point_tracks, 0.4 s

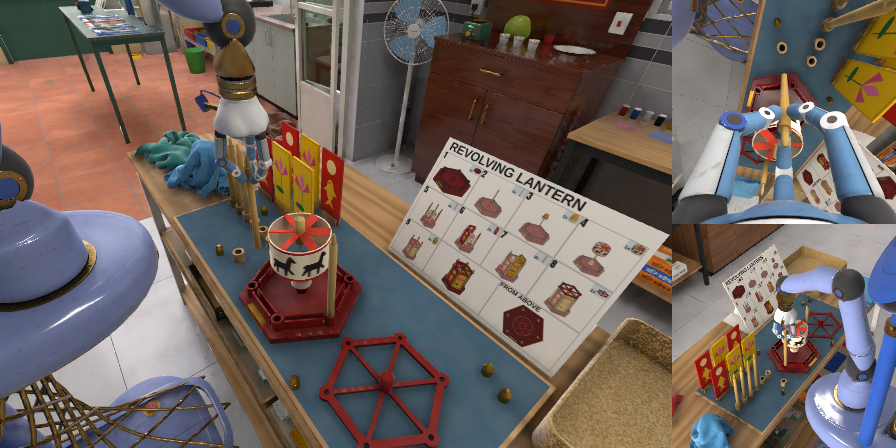R -163 -91 659, -5 78 62, 87 -27 40, 8, tips 0 -11 146, 11 6 146, -11 6 146. Base. Camera 1396, 4 -79 -62
0: (239.7, 110.9, 0.585)
1: (240.2, 175.5, 0.654)
2: (254.7, 172.3, 0.665)
3: (0.000, -0.011, 0.146)
4: (0.011, 0.006, 0.146)
5: (-0.011, 0.006, 0.146)
base: (0.000, 0.000, 0.000)

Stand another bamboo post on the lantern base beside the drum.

0: (237.5, 137.6, 0.514)
1: (240.5, 206.6, 0.584)
2: (252.2, 203.6, 0.592)
3: (0.000, 0.002, 0.139)
4: (-0.007, -0.004, 0.134)
5: (0.008, -0.005, 0.134)
